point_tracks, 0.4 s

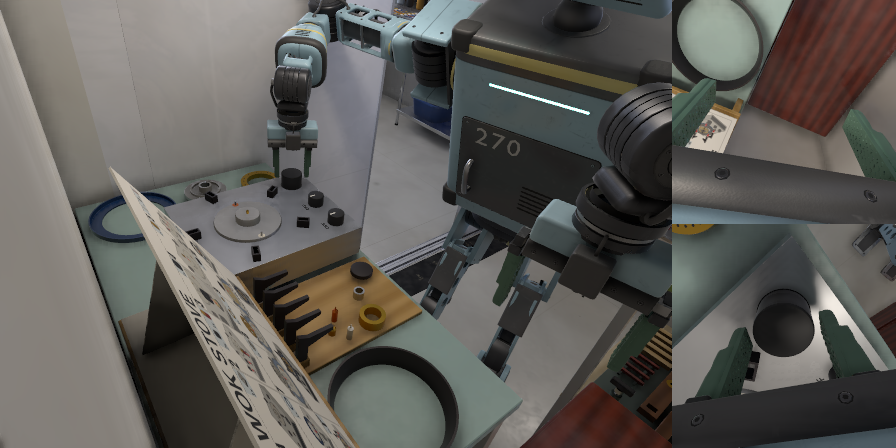R -106 -126 1009, -8 80 59, 99 -2 15, 59. L 232 104 443, -8 80 59, 75 44 -50, 110. Base. Camera 1426, 8 -80 -59
0: (291.5, 123.0, 0.938)
1: (274.1, 170.4, 1.003)
2: (307.2, 170.4, 1.015)
10: (608.3, 231.2, 0.372)
11: (623.5, 358.5, 0.411)
12: (497.7, 289.9, 0.475)
base: (0.000, 0.000, 0.000)

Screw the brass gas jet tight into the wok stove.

0: (299.3, 132.2, 0.868)
1: (281.3, 185.6, 0.923)
2: (313.9, 179.3, 0.955)
10: (608.5, 231.3, 0.372)
11: (623.6, 358.6, 0.411)
12: (497.8, 289.9, 0.475)
